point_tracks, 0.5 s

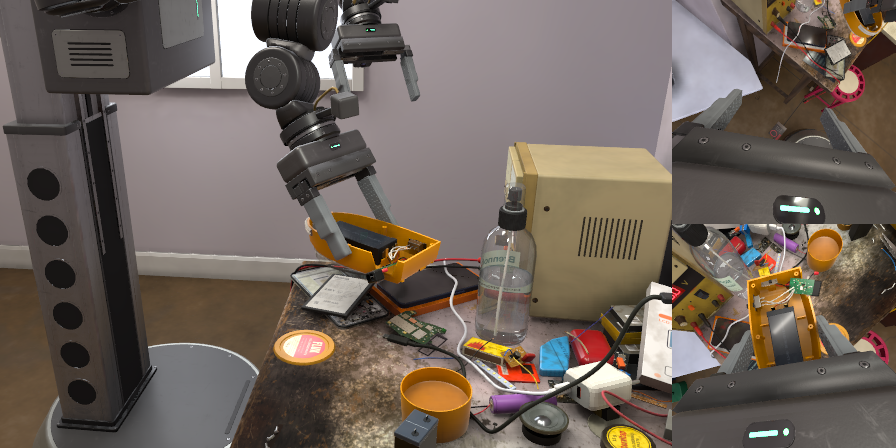R 34 13 750, 46 88 -6, -65 29 -70, 83. L 74 -212 1052, 22 94 -24, -93 14 -33, 110. Camera 412, 0 -93 -38
0: (316.7, 144.5, 0.758)
1: (389.5, 221.6, 0.787)
2: (335.7, 248.2, 0.714)
10: (363.1, 30.4, 1.081)
11: (343.4, 96.8, 1.031)
12: (415.4, 91.3, 1.073)

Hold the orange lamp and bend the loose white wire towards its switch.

0: (323.7, 161.2, 0.718)
1: (391.0, 254.2, 0.715)
2: (316.6, 271.9, 0.675)
10: (363.2, 30.3, 1.081)
11: (343.3, 96.8, 1.031)
12: (415.4, 91.4, 1.073)
